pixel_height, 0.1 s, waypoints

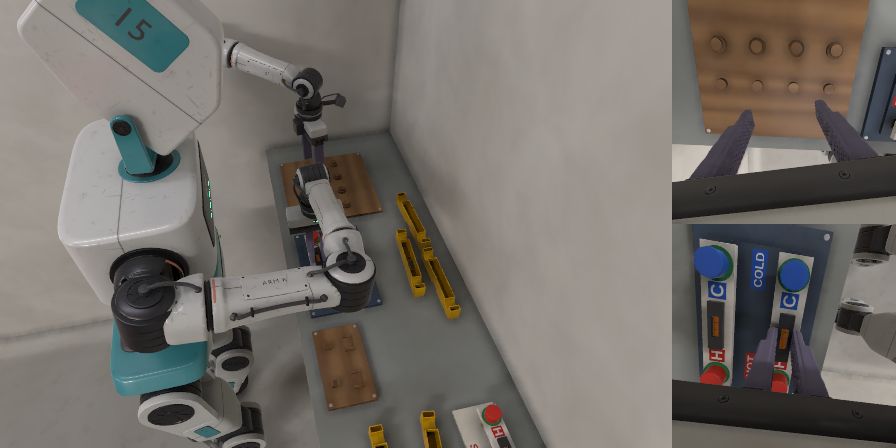R -60 932 767, 0 100 0, -98 0 -21, 18. L -79 883 1068, 0 100 0, 40 0 -92, 80. Base. Camera 991, -1 73 68, 100 2 0

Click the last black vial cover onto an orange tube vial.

R317256056500499500482 L312163108500499500500
